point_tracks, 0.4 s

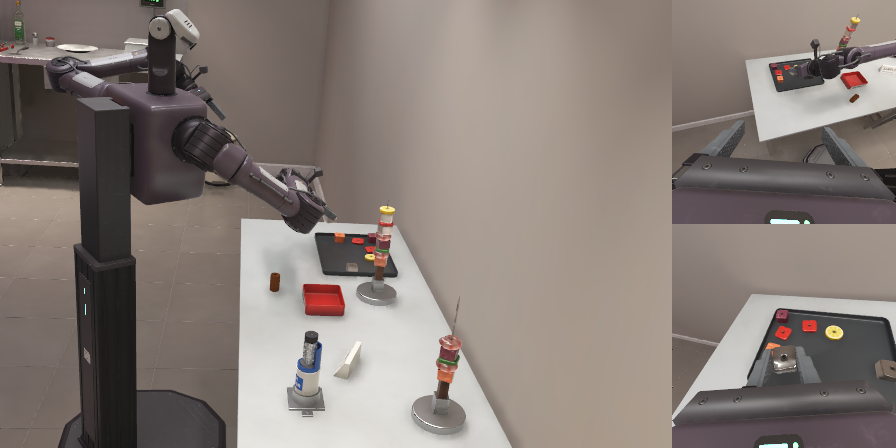R -21 -35 2328, 64 47 60, 42 44 -79, 33. L -402 -348 2349, 66 74 13, -21 34 -92, 110. Base. Camera 950, 10 -93 -37
0: (304.4, 194.4, 2.255)
1: (325.3, 209.0, 2.349)
2: (332.0, 215.8, 2.307)
10: (190.0, 91.4, 2.334)
11: (207.3, 123.1, 2.290)
12: (221.6, 115.0, 2.409)
base: (0.000, 0.000, 0.000)

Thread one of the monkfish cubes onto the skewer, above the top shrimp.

0: (307.2, 196.4, 2.146)
1: (329.0, 206.0, 2.246)
2: (337.0, 213.9, 2.209)
